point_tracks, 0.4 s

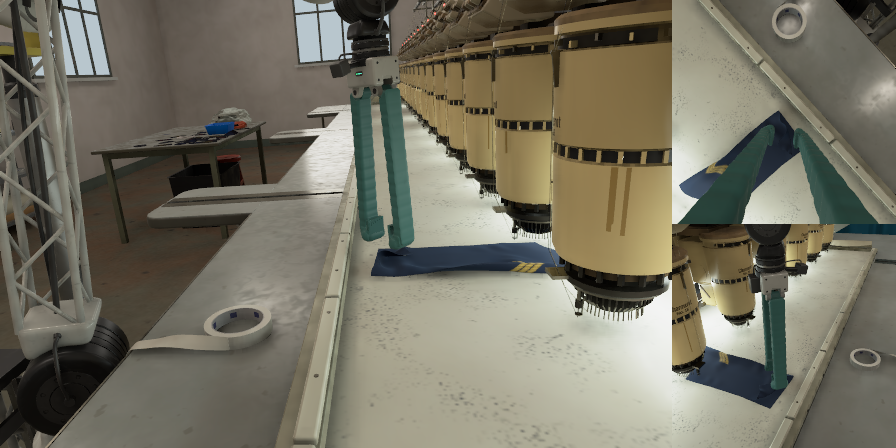R 94 13 900, 11 95 28, -59 -16 79, 51. Camera 352, -8 -95 -30
0: (379.6, 167.0, 0.866)
1: (398.2, 233.6, 0.871)
2: (372.7, 226.9, 0.928)

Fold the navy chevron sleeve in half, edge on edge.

0: (378.7, 184.7, 0.877)
1: (395.2, 250.8, 0.884)
2: (370.4, 242.2, 0.940)
